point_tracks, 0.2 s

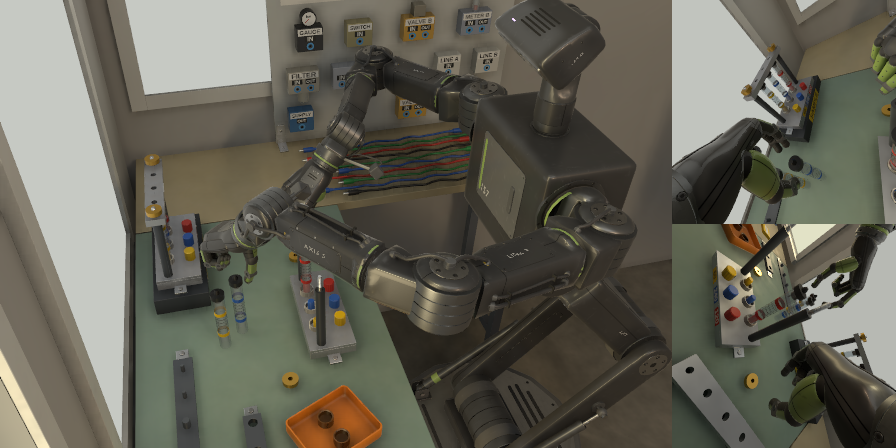R -82 -4 1382, -31 64 70, -51 51 -69, 23, tips 15 20 124, 15 73 125, 7 43 74, -10 40 66, -21 39 59. L -183 82 1161, -3 76 65, 81 40 -43, 46, tips 15 -16 124, 23 -78 125, 6 -78 125, -10 -40 66, -21 -39 60. Base. Camera 959, 0 -78 -63
0: (313.0, 182.8, 1.298)
1: (302.5, 216.0, 1.397)
2: (291.6, 226.0, 1.367)
3: (0.015, 0.020, 0.124)
4: (0.015, 0.073, 0.125)
5: (0.007, 0.043, 0.074)
6: (-0.010, 0.040, 0.066)
7: (-0.021, 0.039, 0.059)
10: (229.3, 217.5, 1.083)
11: (247.9, 276.3, 1.147)
12: (221.0, 260.4, 1.175)
13: (0.015, -0.016, 0.124)
14: (0.023, -0.078, 0.125)
15: (0.006, -0.078, 0.125)
16: (-0.010, -0.040, 0.066)
17: (-0.021, -0.039, 0.060)
base: (0.000, 0.000, 0.000)

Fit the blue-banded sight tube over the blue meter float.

0: (313.0, 182.9, 1.298)
1: (302.5, 216.1, 1.396)
2: (291.6, 226.1, 1.367)
3: (0.015, 0.021, 0.124)
10: (229.5, 225.3, 1.098)
11: (243.0, 280.3, 1.165)
12: (226.1, 270.3, 1.184)
13: (0.015, -0.028, 0.124)
14: (0.023, -0.065, 0.125)
15: (0.006, -0.065, 0.125)
17: (-0.022, -0.039, 0.060)
